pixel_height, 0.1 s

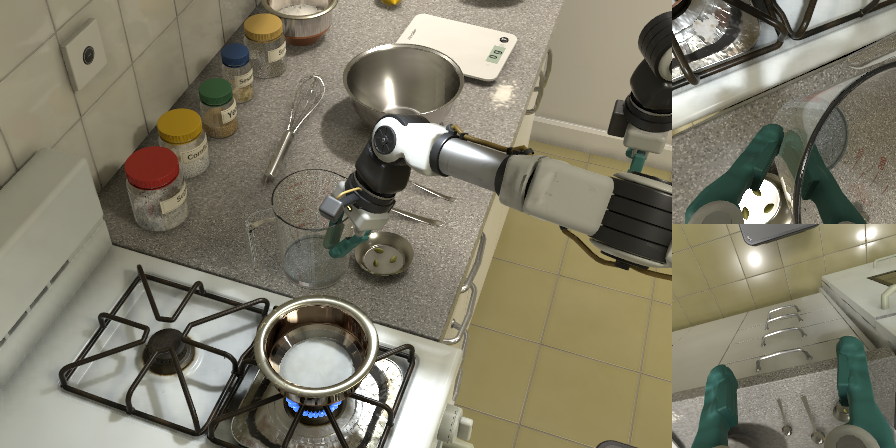R 382 733 804, 0 100 0, -36 0 -93, 72. L -11 847 782, -46 88 -13, -50 -14 85, 2. Camera 939, -1 72 70, 100 1 0

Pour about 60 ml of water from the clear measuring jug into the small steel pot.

R631170206 L335244091500500500538
